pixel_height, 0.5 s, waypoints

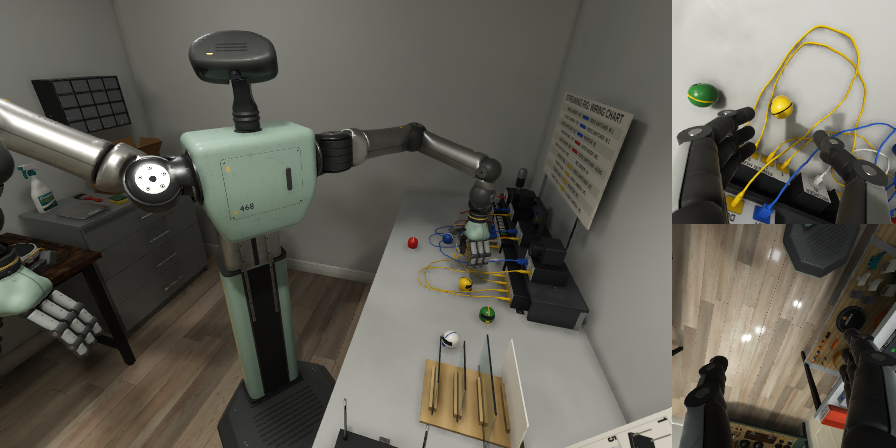R -503 417 384, 0 100 0, 99 0 12, 126, tips 0 -75 145, 23 74 147, 0 74 147, -23 74 147. L 450 627 933, 0 100 1, -18 -1 98, 66, tips 0 43 145, 23 -41 147, 0 -41 146, -23 -40 147. Base. Camera 764, -1 46 89, 100 2 0

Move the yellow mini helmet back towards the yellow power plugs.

R040342347500500500500i500500500m500500500r500500500 L458238200501500501501t500500500i500501500m500500500r500500499 B500500500
